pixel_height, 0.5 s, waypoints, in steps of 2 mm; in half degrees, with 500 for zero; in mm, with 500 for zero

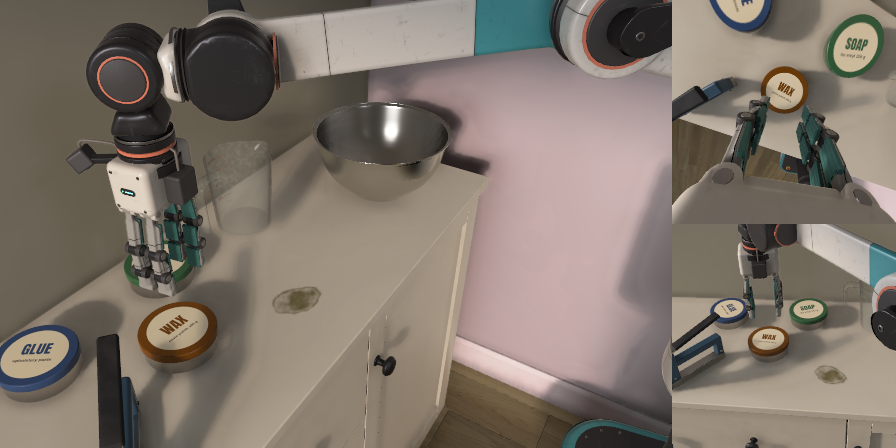R -206 461 571, 0 100 0, 38 0 93, 49. Camera 1413, 0 58 82, 100 0 0

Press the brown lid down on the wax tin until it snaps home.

R166242492499500500571
